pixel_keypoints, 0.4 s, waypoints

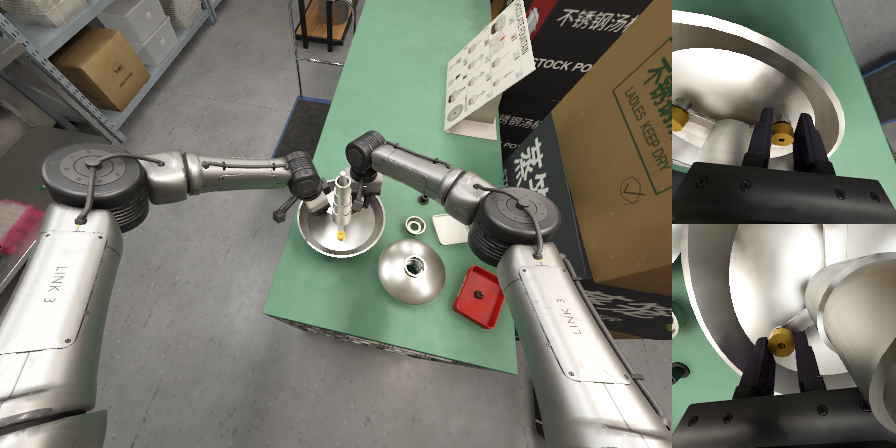R 69 -66 726, 0 59 81, -100 -1 1, 24. L -50 -51 718, 17 34 93, -49 -79 38, 24. Base. Camera 716, 0 -43 -90

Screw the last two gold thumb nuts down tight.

R535419495529468495523462502 L469430517482464501480472512 B500500500
